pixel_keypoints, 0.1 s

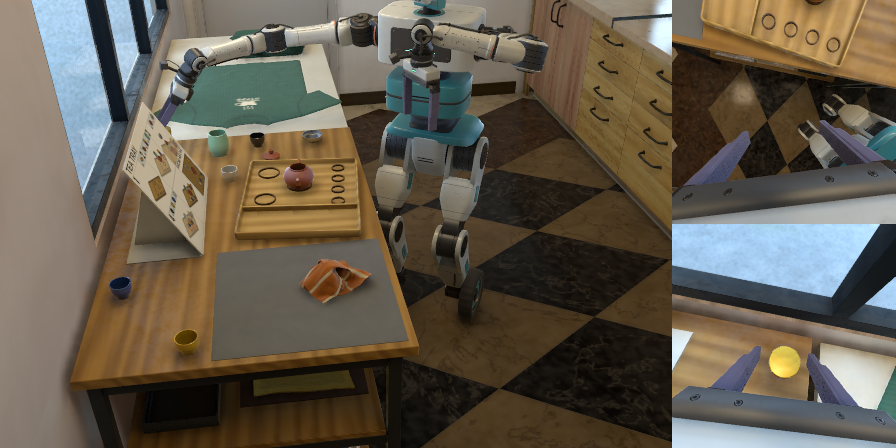R -601 -344 2360, -54 76 36, -17 -52 84, 85. L 248 -315 2048, 3 84 54, -44 -47 77, 128. Base. Camera 1872, -3 -84 -53

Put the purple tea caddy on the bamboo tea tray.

R342315506325367506327349506 L583283500 B500500500
